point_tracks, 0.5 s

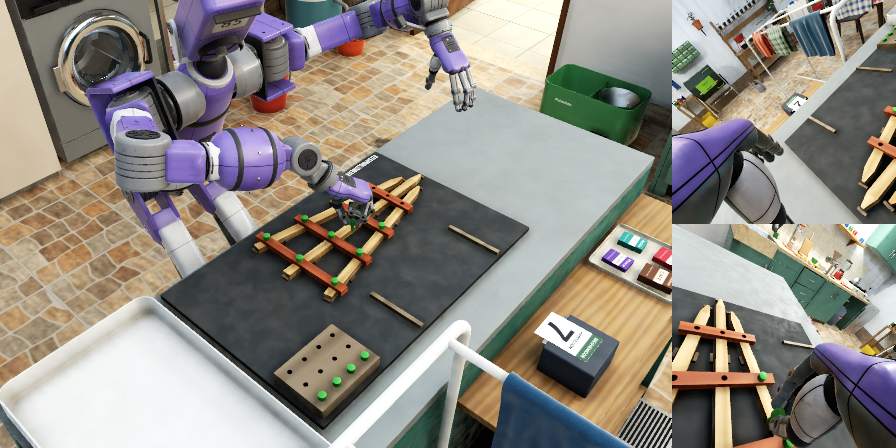R 35 -10 1403, 3 74 67, 98 -15 11, 6, tips 16 36 124, 23 57 126, 6 55 125, -11 43 55. L 254 -301 1540, 0 76 65, -54 -55 64, 96, tips 15 12 123, 21 -106 124, 4 -106 125, -13 -107 122. Base. Camera 1007, 0 -76 -65
0: (350.6, 173.7, 1.323)
1: (345.6, 219.1, 1.402)
2: (357.4, 217.4, 1.405)
3: (0.016, 0.036, 0.124)
4: (0.023, 0.057, 0.126)
5: (0.006, 0.055, 0.125)
6: (-0.011, 0.043, 0.055)
10: (449.1, 46.8, 1.461)
11: (427.7, 84.3, 1.577)
12: (459.7, 105.3, 1.503)
13: (0.015, 0.012, 0.123)
14: (0.021, -0.106, 0.124)
15: (0.004, -0.106, 0.125)
16: (-0.013, -0.107, 0.122)
base: (0.000, 0.000, 0.000)

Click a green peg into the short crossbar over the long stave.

0: (357.5, 154.7, 1.378)
1: (354.1, 199.1, 1.457)
2: (362.7, 197.2, 1.461)
3: (0.018, 0.055, 0.117)
4: (0.021, 0.045, 0.121)
5: (0.006, 0.048, 0.121)
6: (-0.010, 0.042, 0.056)
10: (449.0, 46.7, 1.461)
11: (427.6, 84.2, 1.576)
12: (459.6, 105.2, 1.502)
